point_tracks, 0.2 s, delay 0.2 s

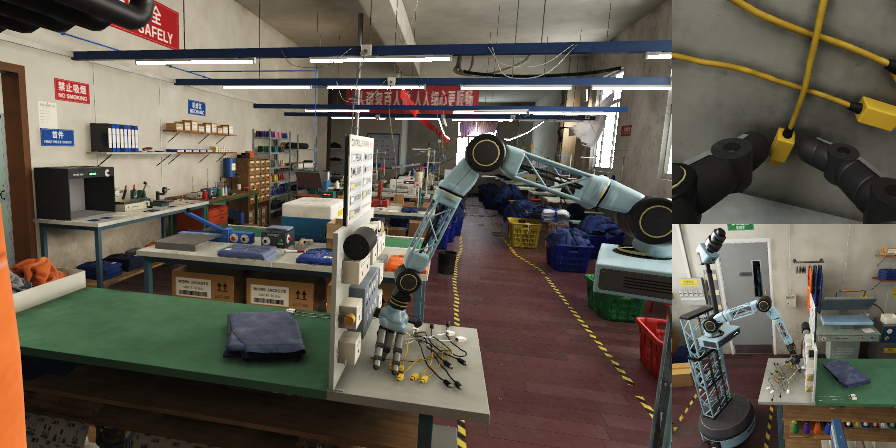R 148 436 1619, -31 93 19, 3 21 -98, 19, tips 0 -23 176, 30 123 158, 0 20 178, -30 123 158. Base. Camera 702, 3 -99 -15
0: (390.5, 320.5, 1.596)
1: (378.1, 349.5, 1.638)
2: (379.5, 355.0, 1.600)
3: (0.000, -0.023, 0.176)
4: (0.030, 0.123, 0.158)
5: (0.000, 0.020, 0.178)
6: (-0.030, 0.123, 0.158)
base: (0.000, 0.000, 0.000)

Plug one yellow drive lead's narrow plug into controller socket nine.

0: (390.4, 322.4, 1.597)
1: (378.1, 351.7, 1.637)
2: (379.4, 356.6, 1.603)
3: (0.000, -0.019, 0.176)
4: (0.030, 0.125, 0.157)
5: (0.000, 0.017, 0.179)
6: (-0.030, 0.126, 0.156)
